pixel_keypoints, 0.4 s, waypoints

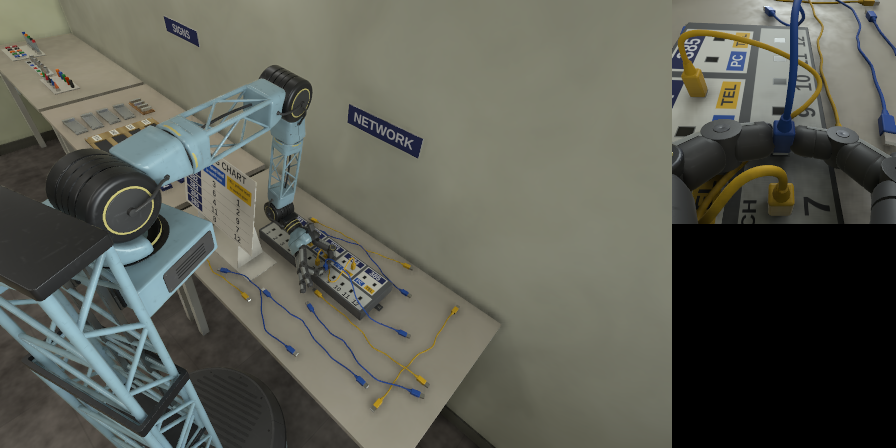R -33 158 1276, 62 77 -17, -71 45 -54, 8, tips 0 -18 157, 30 95 176, 0 13 159, -30 101 174. Base. Camera 1050, 6 -72 -69

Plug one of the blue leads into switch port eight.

R469527501491566499488569504t500511494i500507496m500483490r500509494 B500500500
